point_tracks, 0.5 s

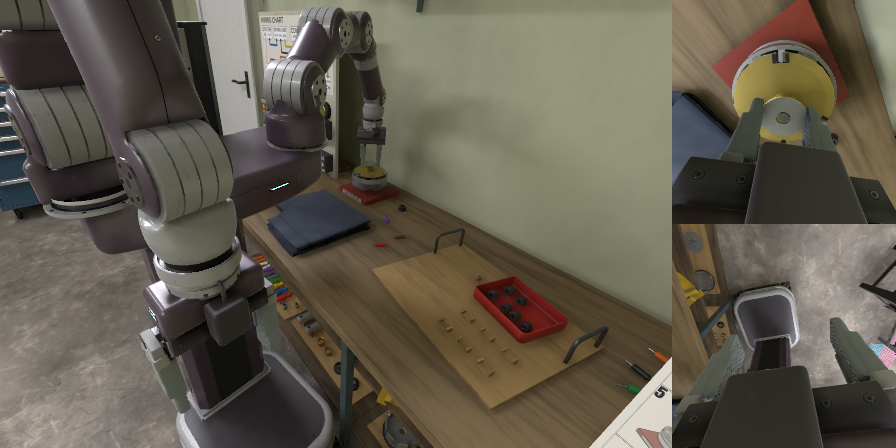R -119 151 367, -1 86 51, -72 35 -60, 94. L 123 -222 1216, -1 86 51, 99 8 -13, 43. Base. Camera 555, 1 -86 -51
0: (203.9, 276.4, 0.305)
1: (268.9, 333.4, 0.401)
2: (172.3, 397.2, 0.333)
10: (371.4, 127.7, 1.155)
11: (378.2, 161.8, 1.211)
12: (360.5, 160.7, 1.220)
base: (0.000, 0.000, 0.000)

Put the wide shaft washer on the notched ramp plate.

0: (203.9, 276.4, 0.305)
1: (269.0, 333.3, 0.401)
2: (172.4, 397.3, 0.333)
10: (371.1, 132.4, 1.162)
11: (376.5, 166.0, 1.220)
12: (361.7, 165.1, 1.227)
